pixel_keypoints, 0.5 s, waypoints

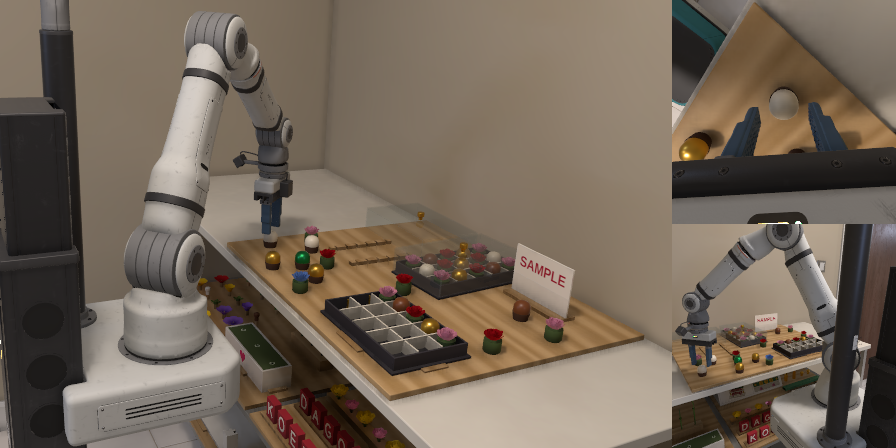R -153 3 1751, -6 95 32, 30 -29 91, 50. Base. Camera 1404, 6 -95 -31

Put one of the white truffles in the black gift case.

R436437503431515508438505497 B500500500
